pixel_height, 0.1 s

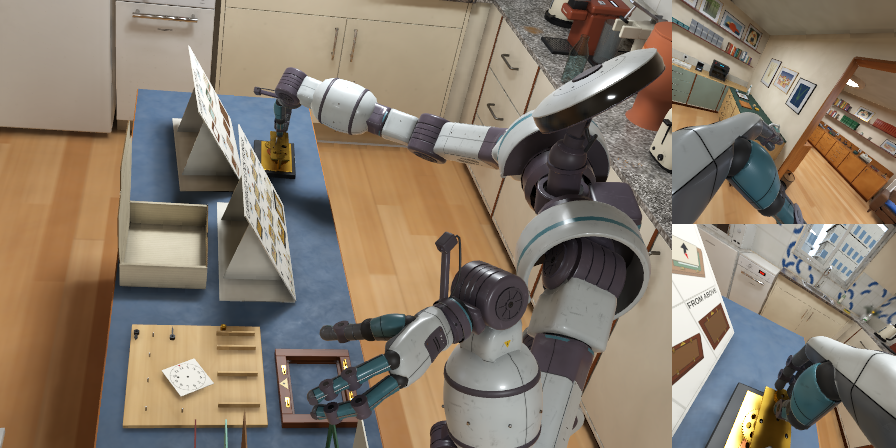R 20 1310 2299, -2 100 4, 7 -4 100, 14, tips 21 41 153, 34 76 155, 8 74 154. L 107 787 776, -90 44 3, 9 11 99, 119, tips 21 14 152, 30 -130 154, 6 -130 154. Base. Camera 1396, 9 58 81, 99 -15 0

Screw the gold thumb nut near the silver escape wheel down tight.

R280127086499511499486t506530489i497484494m500490496 L326364609 B500500500
